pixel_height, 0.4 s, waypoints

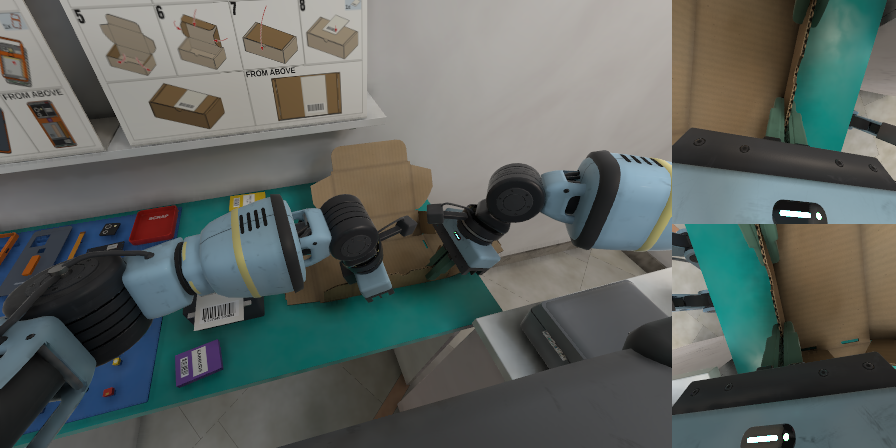R 187 463 283, -35 93 -7, -21 0 98, 3. L 88 482 262, 35 93 7, 21 0 -98, 3. Base. Head -13 49. Camera 504, 0 75 66, 100 0 0

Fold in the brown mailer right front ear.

R430271038500500500498 L380286019499500500517 B500500500
